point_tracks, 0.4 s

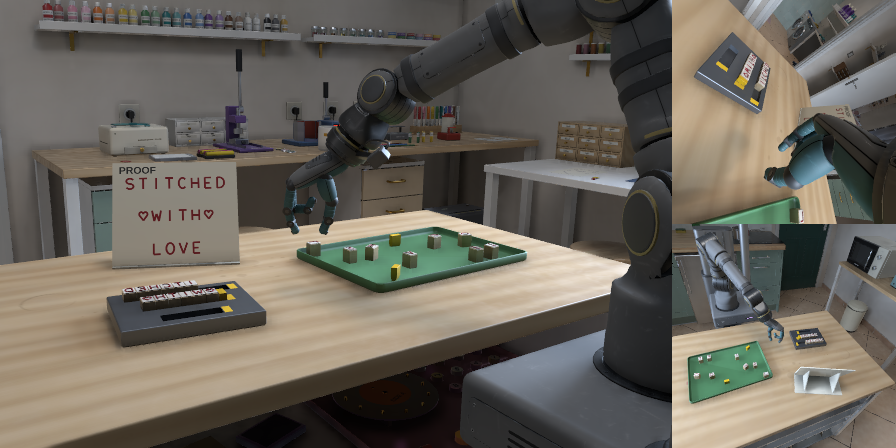R -39 4 955, -1 93 37, -100 -2 4, 16, tips 12 19 105, 13 60 106, 5 36 62. Base. Camera 307, 1 -97 -22
0: (307.7, 145.5, 0.910)
1: (320.7, 226.0, 0.954)
2: (295.9, 225.4, 0.955)
3: (0.012, 0.019, 0.105)
4: (0.013, 0.060, 0.106)
5: (0.005, 0.036, 0.062)
base: (0.000, 0.000, 0.000)

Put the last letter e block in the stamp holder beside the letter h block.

0: (354.0, 149.3, 0.973)
1: (353.0, 221.1, 1.031)
2: (332.9, 223.4, 1.014)
4: (0.013, 0.059, 0.106)
5: (0.005, 0.036, 0.063)
